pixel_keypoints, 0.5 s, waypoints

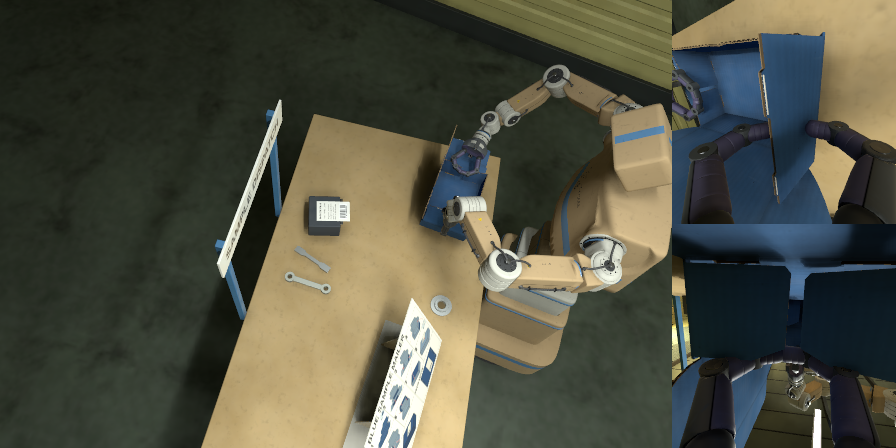R 450 -181 1967, -53 83 -20, 85 50 -17, 0, tips 0 -7 129, 0 3 130. L 382 -26 1837, 9 6 99, -37 93 -2, 30, tips 0 29 130, 0 -17 130. Base. Camera 2525, 6 -45 -89

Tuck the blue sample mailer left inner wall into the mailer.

R638388506619424506625430505t500515489i500477481 L621462515613475516621451513t500504501i500495500 B500500500
